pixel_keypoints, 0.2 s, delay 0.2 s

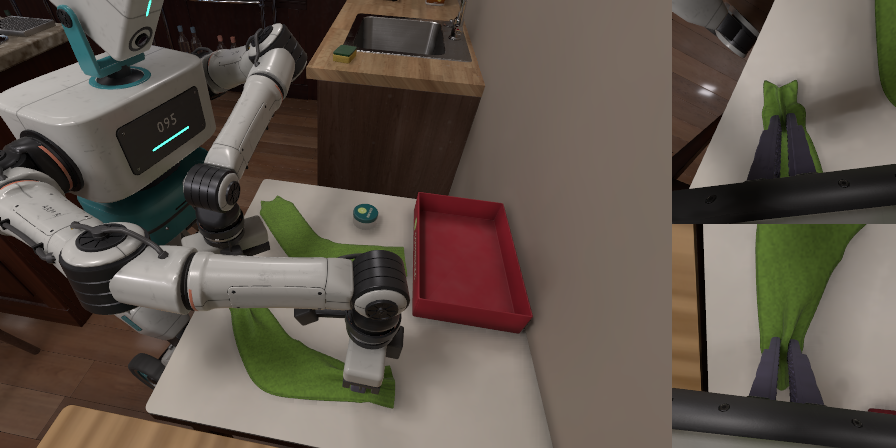R 39 252 575, -4 71 70, 19 -68 71, 12. L -184 135 682, -3 72 69, 88 -30 35, 9. Base. Camera 595, 4 -71 -70

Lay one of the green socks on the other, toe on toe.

R530677503521742506524718499 L394543505411600504399607506 B500500500
